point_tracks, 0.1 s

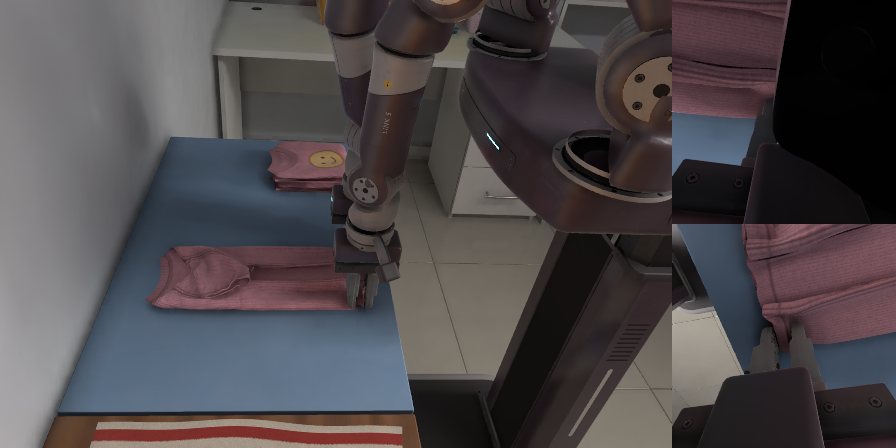R 32 46 929, -9 79 60, -99 -4 -10, 16. L 38 117 836, -7 80 60, 100 2 9, 16. Base. Camera 1391, 7 -79 -60
0: (361.1, 192.8, 0.857)
1: (363.2, 249.0, 0.931)
2: (342.9, 248.4, 0.928)
10: (367.2, 237.7, 0.764)
11: (370.2, 296.4, 0.838)
12: (347.7, 296.2, 0.834)
base: (0.000, 0.000, 0.000)

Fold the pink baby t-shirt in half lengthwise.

0: (359.4, 193.8, 0.858)
1: (361.4, 249.7, 0.933)
2: (342.4, 249.2, 0.929)
10: (365.8, 239.3, 0.765)
11: (368.4, 297.8, 0.838)
12: (347.1, 297.6, 0.835)
